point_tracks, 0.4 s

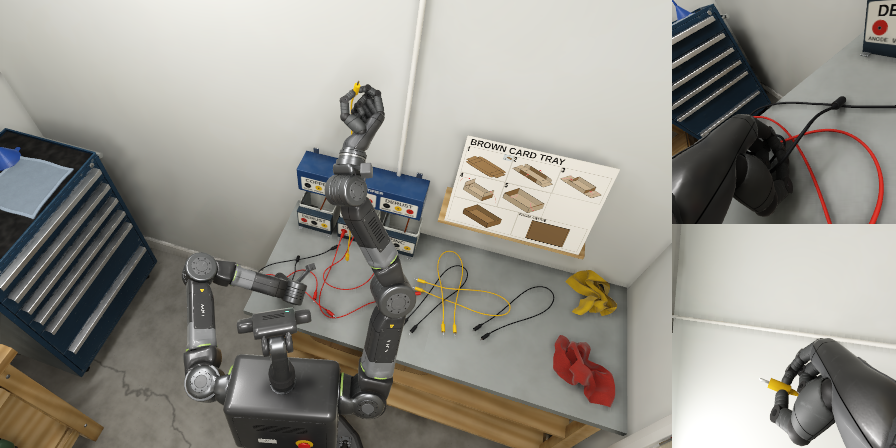R 38 -292 1054, -40 -91 -13, 86 -42 30, 1, tips 19 35 106, 19 56 108, 7 45 63, -10 43 56, -22 42 50. L -171 232 1804, 18 39 90, 78 50 -37, 0, tips 16 -42 107, 20 -50 108, 6 -45 63, -10 -43 56, -22 -42 51. Base. Camera 1602, -1 -59 -81
0: (374.7, 138.2, 1.069)
1: (348.8, 87.4, 1.050)
2: (357.0, 84.1, 1.057)
3: (0.019, 0.035, 0.106)
4: (0.019, 0.056, 0.108)
5: (0.007, 0.045, 0.063)
6: (-0.010, 0.043, 0.056)
7: (-0.022, 0.042, 0.050)
10: (278.8, 277.0, 1.695)
11: (290.1, 288.2, 1.800)
12: (286.1, 285.2, 1.807)
13: (0.016, -0.042, 0.107)
14: (0.020, -0.050, 0.108)
15: (0.006, -0.045, 0.063)
16: (-0.010, -0.043, 0.056)
17: (-0.022, -0.042, 0.051)
base: (0.000, 0.000, 0.000)

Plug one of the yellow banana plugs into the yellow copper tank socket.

0: (374.7, 138.2, 1.070)
1: (348.9, 87.3, 1.051)
2: (356.9, 84.1, 1.057)
3: (0.021, 0.052, 0.096)
4: (0.022, 0.041, 0.098)
6: (-0.011, 0.043, 0.056)
10: (278.9, 277.0, 1.695)
11: (290.2, 288.2, 1.800)
12: (286.2, 285.2, 1.807)
13: (0.018, -0.051, 0.101)
14: (0.021, -0.042, 0.102)
16: (-0.010, -0.044, 0.056)
17: (-0.021, -0.042, 0.051)
